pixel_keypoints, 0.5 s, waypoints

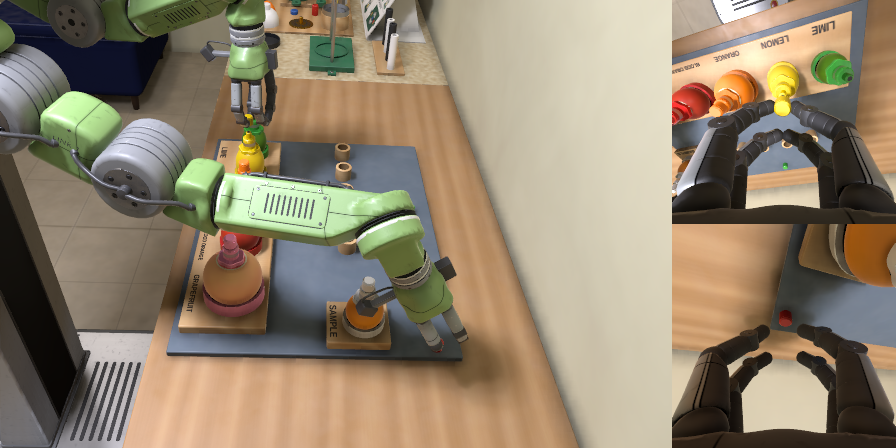R 158 154 867, 39 60 69, -28 -64 72, 29, tips 19 -23 147, 18 22 146, -18 23 147, -18 -23 147. L -149 -203 1090, 2 77 64, 24 -62 75, 13, tips 18 13 147, 18 -17 147, -18 -8 144, -18 6 143. Base. Camera 1604, 6 -76 -65

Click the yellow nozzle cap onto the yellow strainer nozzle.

R580587500611671498595629502i500500500m500500500r500500500 L414261509423346504419353513t500493498i500510496m500501499r500499499 B500500500
